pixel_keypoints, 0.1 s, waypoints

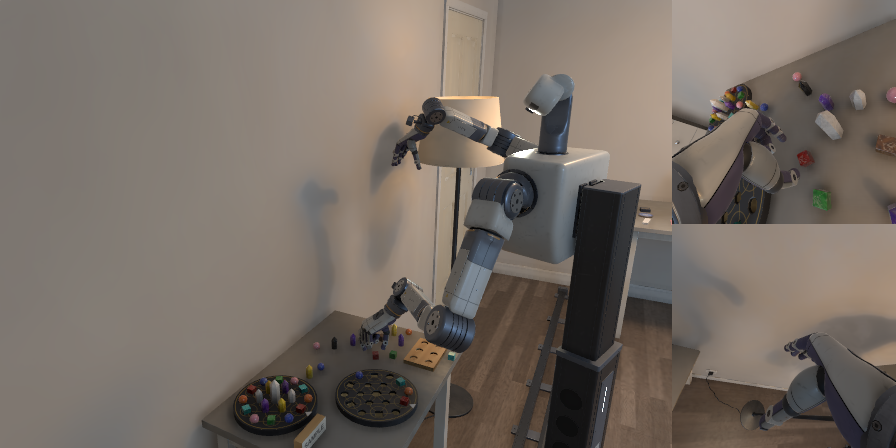R 258 -218 1738, 2 95 30, -66 -21 72, 96, tips 15 -12 123, 21 106 124, 4 106 125, -13 107 122, -28 104 102. L 122 396 1528, 2 96 29, 100 -4 5, 29, tips 15 -16 124, 15 -77 125, 7 -44 74, -10 -40 66, -21 -39 59. Camera 886, -2 -95 -30

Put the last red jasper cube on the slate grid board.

R569361500581413499557407500 L538631510547680509529681510t500501500i500500500m500500500r500500499l500500500
